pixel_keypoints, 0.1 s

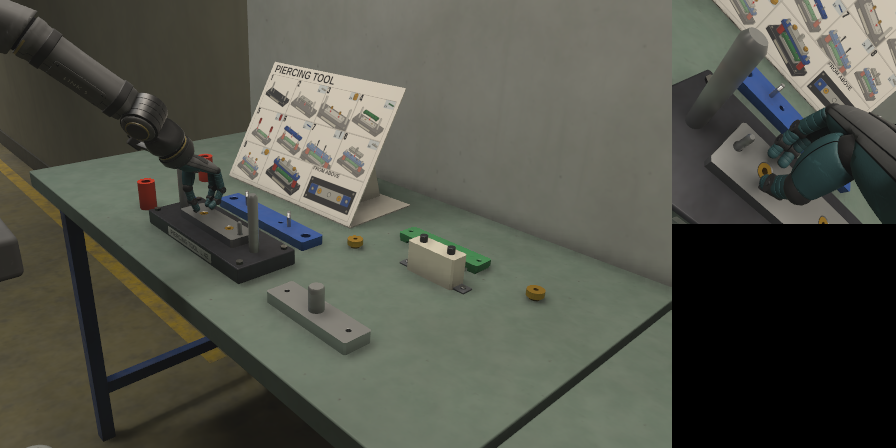R -253 -38 1168, -2 91 41, 76 -25 60, 16, tips 12 23 104, 20 51 105, 6 51 105. Base. Camera 500, 2 -92 -40

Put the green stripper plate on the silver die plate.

R364373497357467494378460500t500496500i500507500m500507500
